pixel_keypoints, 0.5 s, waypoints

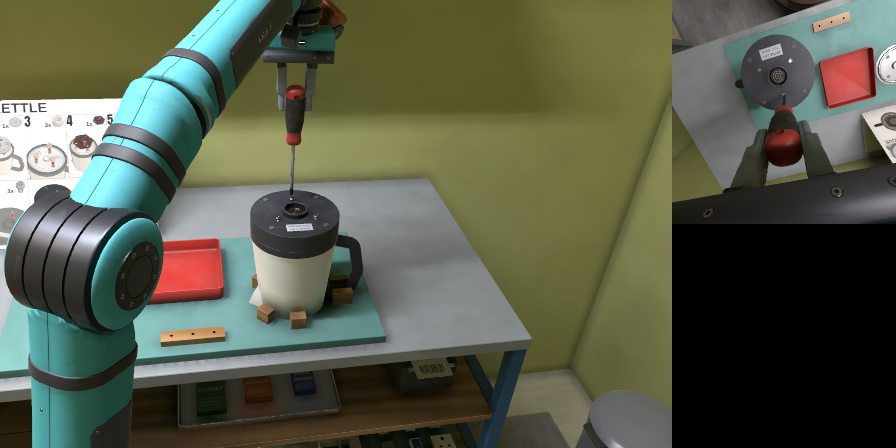R -66 -198 1052, -7 84 54, -99 2 -16, 31. Base. Camera 811, 7 -84 -54

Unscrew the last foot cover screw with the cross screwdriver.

R460207500463324482452309518 B500500500
